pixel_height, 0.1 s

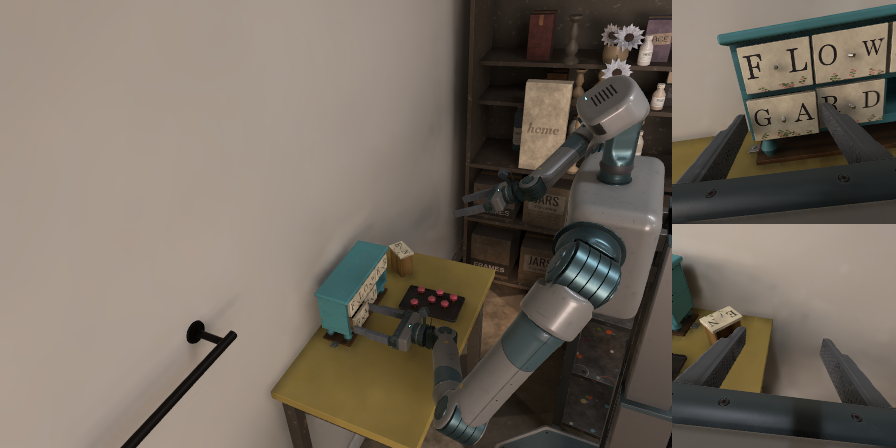R 350 971 1573, -79 44 43, 48 0 88, 98. L -29 1113 1186, -88 0 48, 48 1 88, 98. Base. Camera 1199, -6 53 84, 99 11 0

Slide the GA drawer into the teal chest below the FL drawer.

R461205228500500500500 L365317086500500500460 B500500500
